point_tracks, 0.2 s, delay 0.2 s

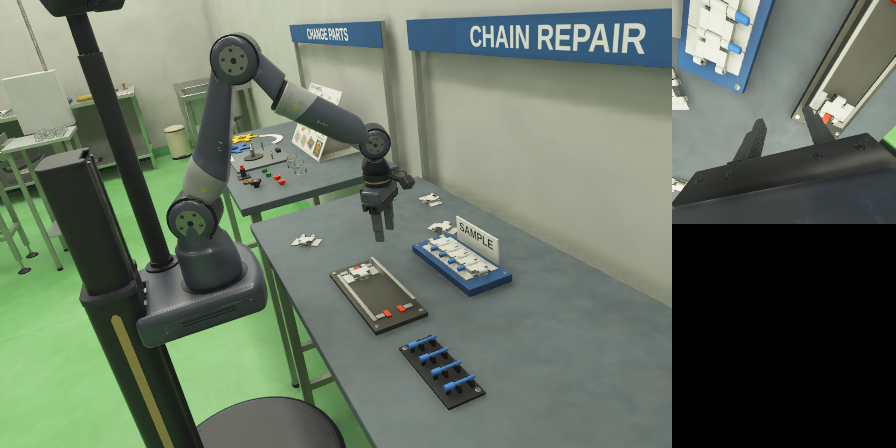R 118 16 1181, 15 90 41, -45 43 -78, 55. Base. Camera 614, -15 -90 -41
0: (377.9, 183.2, 1.132)
1: (389.3, 222.8, 1.211)
2: (377.8, 236.6, 1.152)
base: (0.000, 0.000, 0.000)

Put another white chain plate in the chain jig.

0: (411.9, 167.5, 1.196)
1: (410.1, 207.3, 1.278)
2: (422.7, 217.2, 1.211)
